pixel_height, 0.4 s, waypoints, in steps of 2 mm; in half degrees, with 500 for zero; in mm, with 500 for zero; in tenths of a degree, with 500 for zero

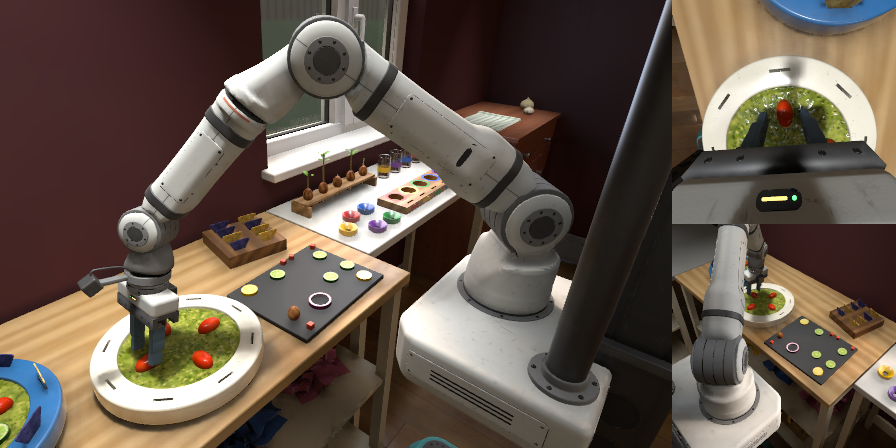R -310 535 556, -12 98 -17, -78 1 63, 46. Base. Camera 1406, 1 45 89, 100 -3 0

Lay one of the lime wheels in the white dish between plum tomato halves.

R206299442506531492500 B500500500
